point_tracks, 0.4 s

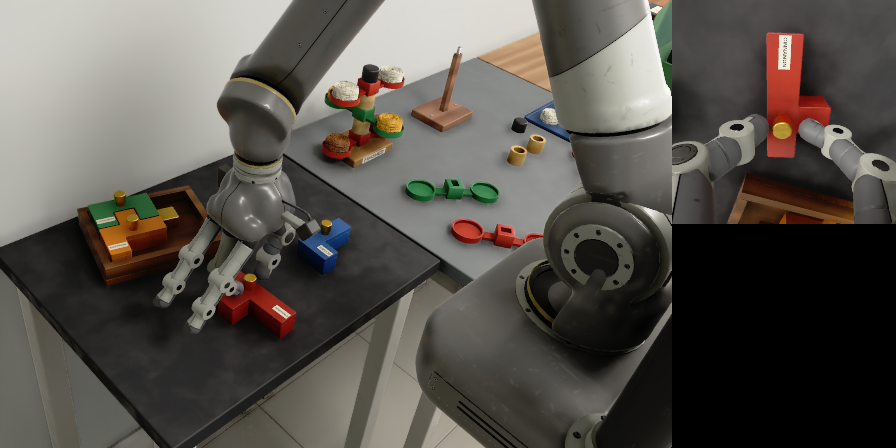R -122 72 934, -13 78 61, -65 40 -65, 26, tips 0 -26 176, 30 124 157, 0 24 178, -30 125 157. Camera 706, 13 -78 -61
0: (253.3, 206.6, 0.860)
1: (260.2, 266.9, 0.949)
2: (236.0, 281.5, 0.919)
3: (0.000, -0.026, 0.176)
4: (0.030, 0.124, 0.157)
5: (0.000, 0.024, 0.178)
6: (-0.030, 0.125, 0.157)

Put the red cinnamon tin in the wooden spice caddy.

0: (253.4, 206.3, 0.860)
1: (257.4, 268.3, 0.945)
2: (239.0, 279.5, 0.922)
3: (0.000, -0.019, 0.176)
5: (0.000, 0.018, 0.178)
